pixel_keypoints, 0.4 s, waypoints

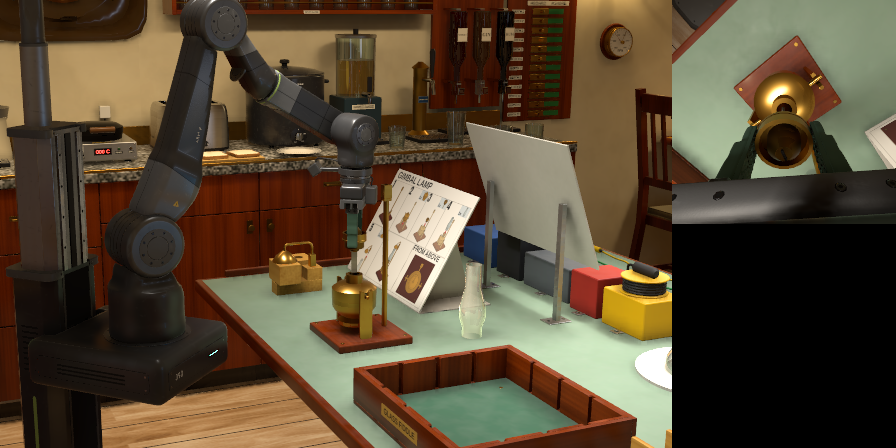R 39 30 2077, -1 97 22, 16 -22 96, 51. Base. Camera 1514, 1 -97 -22

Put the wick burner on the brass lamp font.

R518467505515556507520544502 B501500500
